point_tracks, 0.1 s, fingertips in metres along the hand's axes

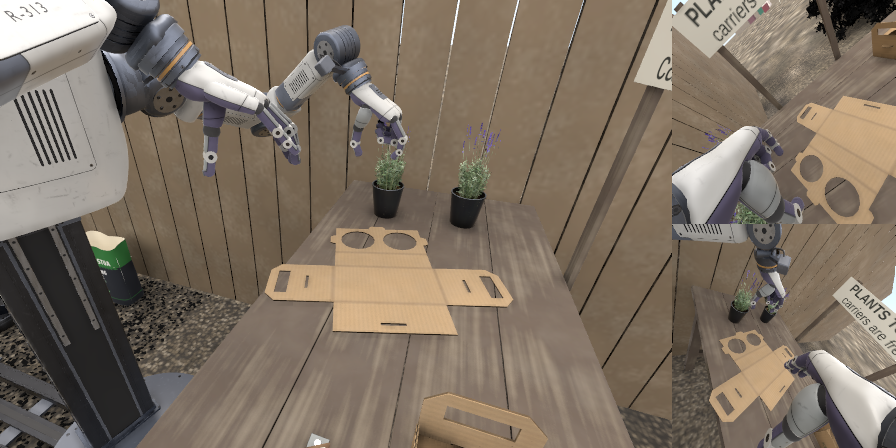R -124 -92 482, 8 85 52, 94 -24 26, 96, tips 15 -12 123, 21 106 124, 4 106 125, -13 107 122, -28 104 102. L 88 -148 704, -3 87 49, -92 -21 33, 42, tips 15 -6 122, 16 -83 118, 6 -44 74, -10 -40 66, -21 -39 60. Base. Camera 1241, 2 -87 -48
0: (229.8, 68.9, 0.420)
1: (208.2, 167.3, 0.467)
2: (288.6, 152.1, 0.497)
3 thumb: (0.015, -0.012, 0.123)
4 index: (0.021, 0.106, 0.124)
5 middle: (0.004, 0.106, 0.125)
6 ring: (-0.013, 0.107, 0.122)
7 little: (-0.028, 0.104, 0.102)
10: (381.8, 92.6, 0.646)
11: (362.5, 150.9, 0.714)
12: (390.8, 155.1, 0.694)
13 thumb: (0.015, -0.006, 0.122)
14 index: (0.016, -0.083, 0.118)
15 middle: (0.006, -0.044, 0.074)
16 ring: (-0.010, -0.040, 0.066)
17 little: (-0.021, -0.039, 0.060)
base: (0.000, 0.000, 0.000)

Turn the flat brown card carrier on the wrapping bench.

0: (229.7, 69.1, 0.420)
1: (208.1, 167.5, 0.467)
2: (288.5, 152.2, 0.497)
10: (382.6, 118.9, 0.667)
11: (366.7, 174.1, 0.731)
12: (389.0, 176.7, 0.720)
13 thumb: (0.015, -0.016, 0.107)
14 index: (0.017, -0.074, 0.107)
16 ring: (-0.010, -0.041, 0.066)
